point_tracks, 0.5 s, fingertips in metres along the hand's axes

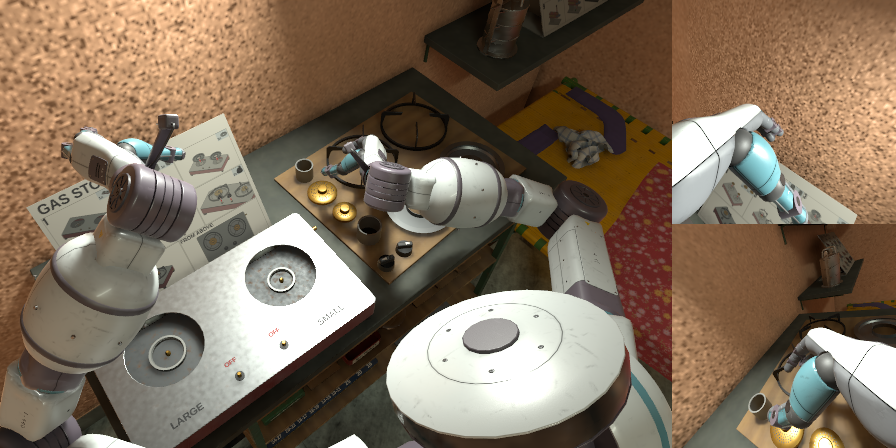R 7 -152 1204, -66 5 75, 55 -64 53, 43, tips 22 14 154, 22 101 155, 8 55 93. L -333 -126 830, 2 -28 96, 98 18 3, 119, tips 21 13 152, 30 -130 154, 6 -130 154. Camera 1013, 2 -59 -81
0: (374.3, 150.9, 1.114)
1: (330.4, 166.6, 1.187)
2: (345.1, 151.3, 1.221)
3 thumb: (0.022, 0.014, 0.154)
4 index: (0.022, 0.101, 0.155)
5 middle: (0.008, 0.055, 0.093)
10: (96.8, 156.5, 0.715)
11: (173.5, 153.2, 0.832)
12: (88.5, 137.7, 0.828)
13 thumb: (0.021, 0.013, 0.152)
14 index: (0.030, -0.130, 0.154)
15 middle: (0.006, -0.130, 0.154)

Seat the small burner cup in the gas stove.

0: (349.9, 161.3, 1.175)
1: (309.7, 174.7, 1.250)
2: (324.1, 159.1, 1.281)
4 index: (0.021, 0.102, 0.155)
5 middle: (0.008, 0.055, 0.092)
10: (96.7, 156.6, 0.715)
11: (173.5, 153.2, 0.832)
12: (88.6, 137.7, 0.828)
